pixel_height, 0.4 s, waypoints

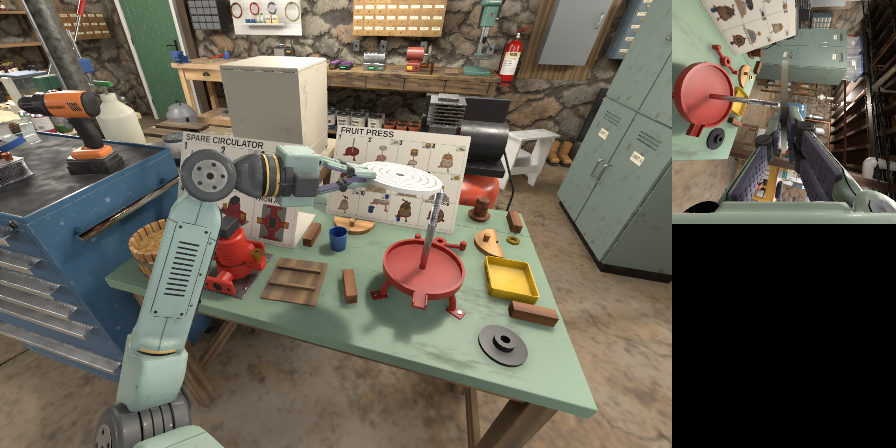R 43 230 467, 89 21 41, 17 -98 14, 7. Base. Camera 564, 0 58 82, 100 0 0

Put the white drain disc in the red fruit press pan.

R400188296515522481493
